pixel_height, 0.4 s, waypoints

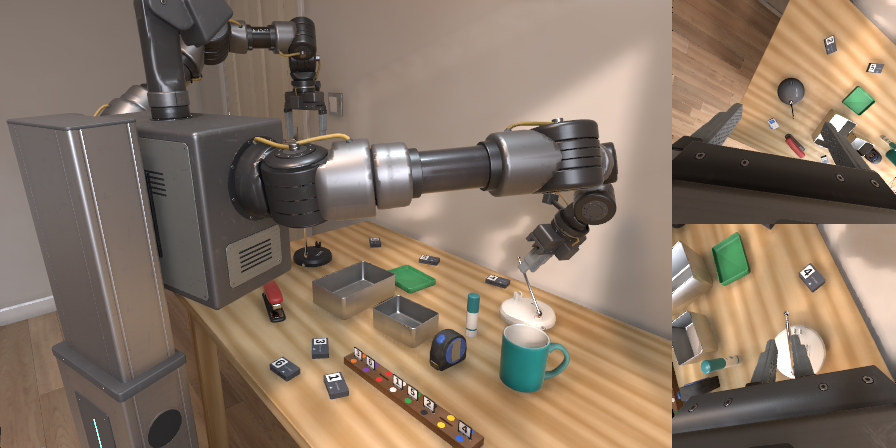R 421 443 925, -34 85 40, 89 15 44, 20. L -92 198 1330, 0 100 0, 81 0 -58, 110. Base. Camera 566, -1 34 94, 100 3 0

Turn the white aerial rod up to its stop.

R521269103465499493500 L305134368 B500500500
